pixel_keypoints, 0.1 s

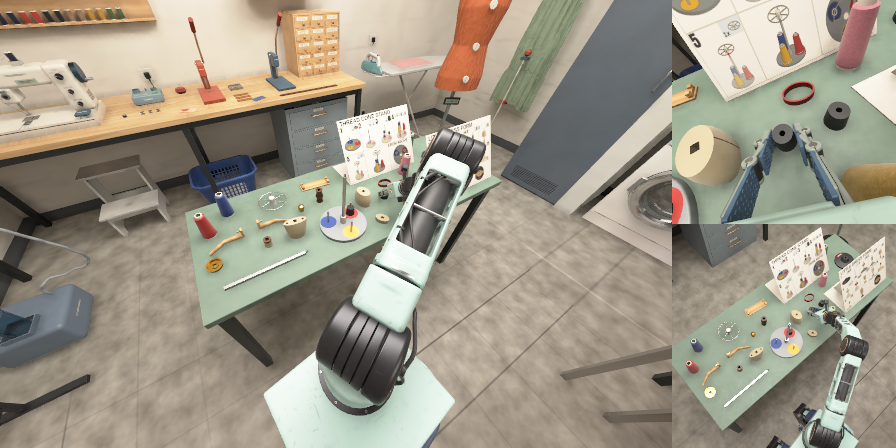R 231 -144 1043, -21 -2 98, 96 -22 20, 34. Base. Camera 705, 0 -67 -74

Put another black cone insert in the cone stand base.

R562442484545449487552446485 B500500500
